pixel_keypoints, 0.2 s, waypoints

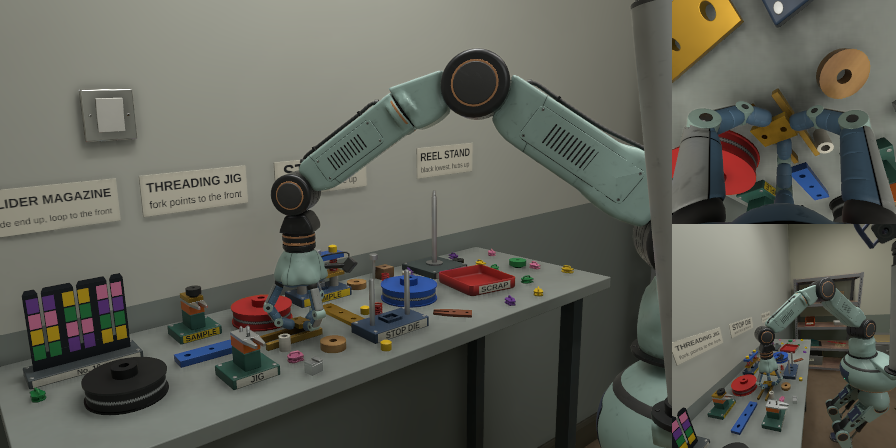R -60 191 1049, 4 98 20, -44 19 -88, 25, tips 0 -24 132, 13 8 131, -20 12 132. Base. Camera 414, -4 -98 -20

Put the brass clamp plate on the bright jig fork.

R464553499471642493463651505t500504498i497499499m506496497 B500500500
